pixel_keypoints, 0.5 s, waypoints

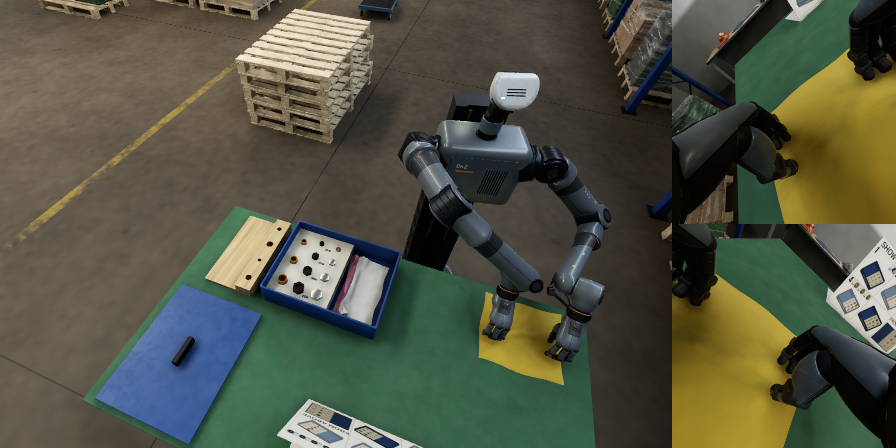R 533 348 1210, -1 62 79, -35 73 -58, 30, tips 17 25 123, 26 74 125, 6 69 124, -15 69 121. L 698 396 1175, -1 61 79, 35 -74 58, 29, tips 17 -25 124, 26 -72 126, 6 -68 125, -15 -68 121. Base. Camera 1985, 3 -65 -76

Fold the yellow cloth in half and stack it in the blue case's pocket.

R671626511658640509657656514t500500500i499489498m500500500r500500500 L731654512712666509712683515t500500500i499508498m500500500r500500500 B500500500
